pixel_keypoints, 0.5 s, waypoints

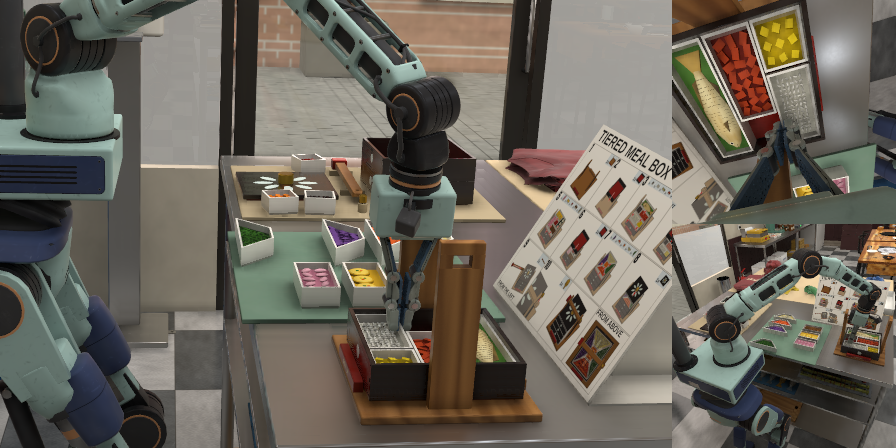R 82 116 1439, -8 90 42, -99 -1 -15, 2. Base. Camera 578, 5 -96 -28

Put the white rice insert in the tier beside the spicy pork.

R572503499577628500548628499 B500500500
